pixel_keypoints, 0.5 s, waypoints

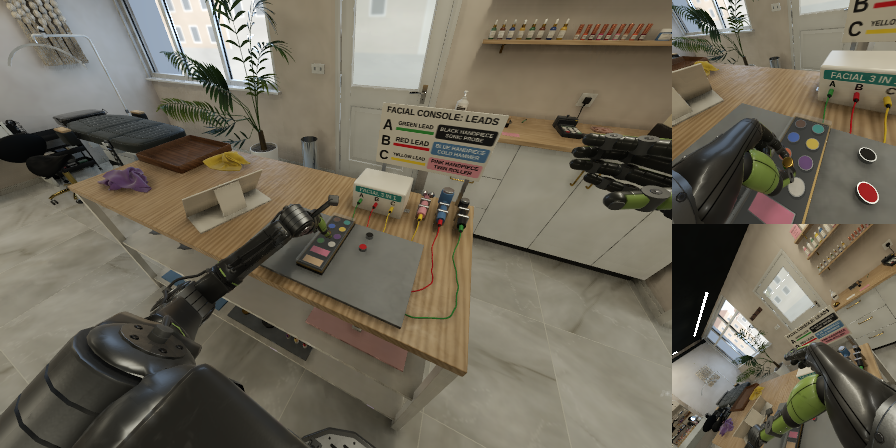R 286 -59 238, -87 -23 43, 47 -65 60, 96, tips 15 -12 123, 21 106 124, 4 106 125, -13 107 122, -28 104 102. L -28 28 750, 45 56 69, 32 62 -71, 5, tips 16 -33 124, 16 -60 125, 6 -45 62, -10 -42 56, -22 -42 51. Base. Camera 571, 0 -76 -65

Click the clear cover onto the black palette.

R907443498 L471482507492516511491511501t501488497i502512496m500500500r500500500l500500500 B500500500
